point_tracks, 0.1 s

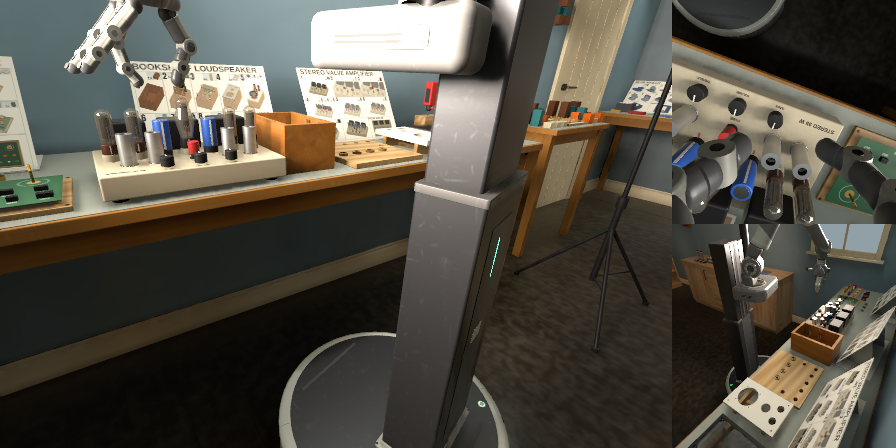R -334 -279 652, -4 92 40, -61 29 -74, 54, tips 0 -40 175, 30 124 157, 0 38 178, -30 122 160. Base. Camera 1086, 4 -91 -41
0: (144.6, -1.5, 0.605)
1: (174.9, 74.2, 0.680)
2: (135.6, 73.3, 0.625)
3: (0.000, -0.040, 0.175)
4: (0.030, 0.124, 0.157)
5: (0.000, 0.038, 0.178)
6: (-0.030, 0.122, 0.160)
base: (0.000, 0.000, 0.000)

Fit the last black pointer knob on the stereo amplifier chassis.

done
